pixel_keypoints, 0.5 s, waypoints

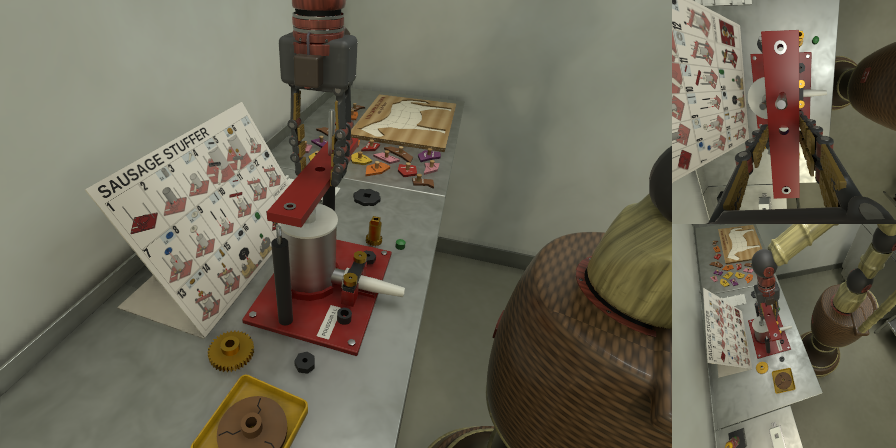R -25 -90 596, -2 82 57, 95 19 -24, 47. Camera 560, 2 -81 -58

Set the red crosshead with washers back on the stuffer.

R467281568453391558485398564
